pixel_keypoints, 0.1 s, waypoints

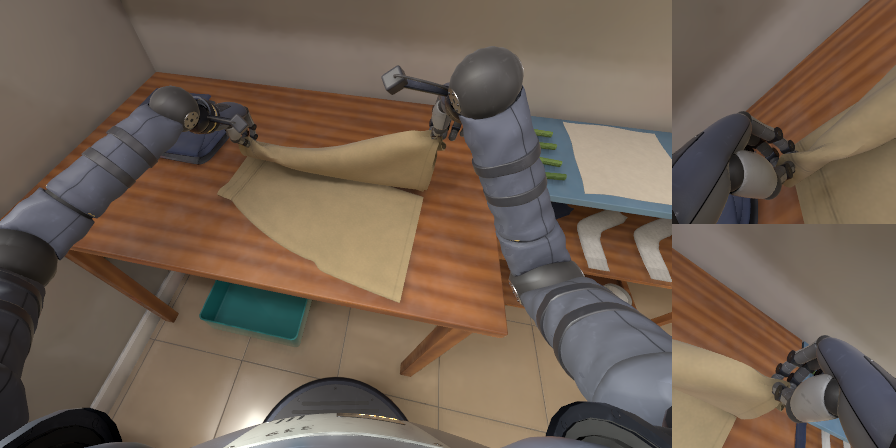R 188 -164 548, 5 44 90, 27 -87 41, 0, tips 20 50 120, 25 61 126, 5 54 124, -12 52 122, -27 54 109. L -216 -195 710, 4 43 90, -29 87 -40, 0, tips 18 -48 121, 28 -59 126, 3 -58 125, -12 -52 122, -28 -53 109. Base. Camera 561, 0 -57 -82

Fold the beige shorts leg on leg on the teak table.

R620283502599374502600362502t499523486i495476490m500495497r500500500l500500500 L391318501t502474484i492521491m501510495r500498500l500499500 B499500501
